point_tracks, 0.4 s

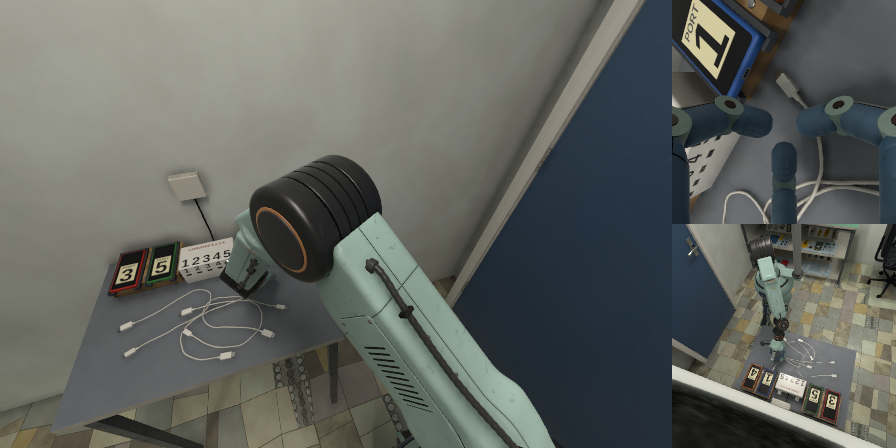R -239 139 791, -20 13 97, 23 97 -8, 19, tips 0 -17 132, 15 9 132, -15 9 132. Base. Camera 713, 0 -71 -70
0: (251.0, 271.2, 0.675)
1: (254.3, 262.9, 0.793)
2: (256.9, 275.7, 0.790)
3: (0.000, -0.017, 0.132)
4: (0.015, 0.009, 0.132)
5: (-0.015, 0.009, 0.132)
base: (0.000, 0.000, 0.000)

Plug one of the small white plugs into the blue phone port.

0: (248.0, 273.6, 0.708)
1: (255.8, 267.6, 0.829)
2: (256.8, 278.7, 0.823)
3: (0.000, -0.016, 0.131)
4: (0.012, 0.007, 0.131)
5: (-0.012, 0.007, 0.131)
